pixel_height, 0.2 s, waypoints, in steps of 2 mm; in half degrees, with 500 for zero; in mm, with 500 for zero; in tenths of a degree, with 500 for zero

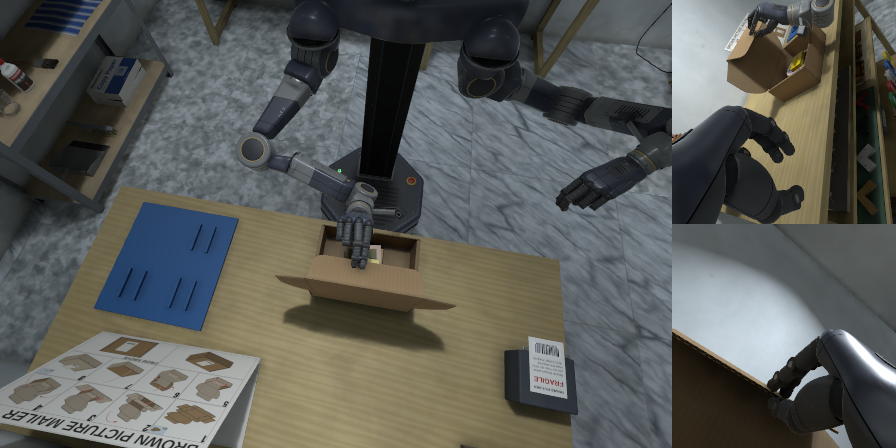R 31 647 184, -16 0 -99, -1 -100 0, 2, tips 16 37 124, 25 54 127, 8 55 124, -10 43 56, -22 42 51. L 545 707 347, -18 95 -25, 92 25 29, 32, tips 15 -23 124, 24 -70 125, 6 -70 125, -10 -40 66, -21 -39 60. Base. Camera 1668, -2 92 39, 100 2 0

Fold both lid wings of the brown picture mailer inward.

R358258518503500500499t500498500i499500500m500499499r500500500l501499501 L569202481499500500501t500500500i500500500m500500500r500500500l500500500 B500500500
